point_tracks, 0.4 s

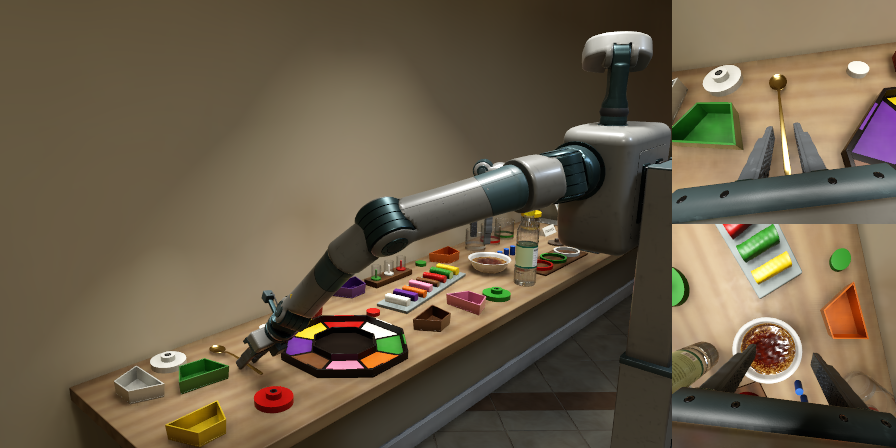R 544 50 2290, 1 97 26, -26 -24 93, 94. L -230 355 1580, -51 57 65, 68 -20 71, 34. Base. Camera 764, -1 -97 -26
0: (480.6, 205.2, 2.259)
1: (486.6, 240.2, 2.236)
2: (471.9, 232.3, 2.343)
10: (266.8, 339.0, 1.502)
11: (254.6, 355.8, 1.599)
12: (238.5, 363.1, 1.561)
base: (0.000, 0.000, 0.000)

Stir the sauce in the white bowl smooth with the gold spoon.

10: (266.6, 338.6, 1.503)
11: (249.5, 357.7, 1.587)
12: (243.5, 360.4, 1.573)
